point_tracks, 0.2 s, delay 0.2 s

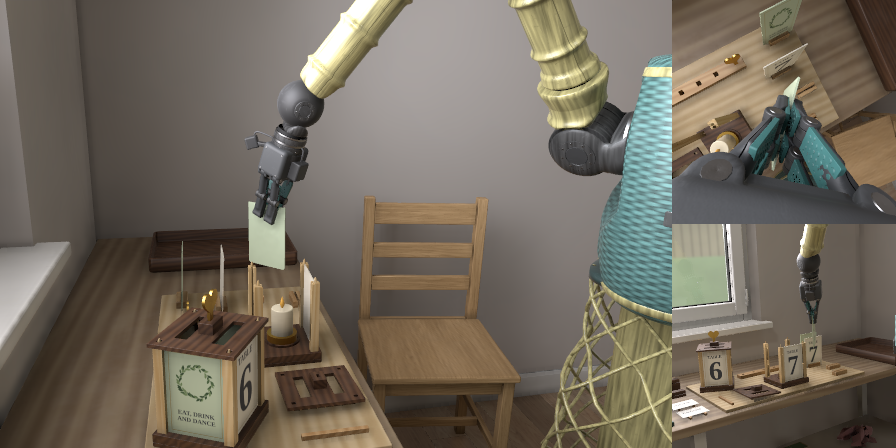R -139 -25 1149, -32 85 42, 51 -21 83, 1. Base. Camera 1275, 3 -96 -26
0: (283.0, 156.9, 1.099)
1: (263.0, 211.5, 1.140)
2: (269.4, 209.4, 1.157)
base: (0.000, 0.000, 0.000)

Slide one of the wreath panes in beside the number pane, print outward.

0: (296.1, 134.8, 1.045)
1: (273.3, 195.4, 1.065)
2: (274.6, 193.2, 1.085)
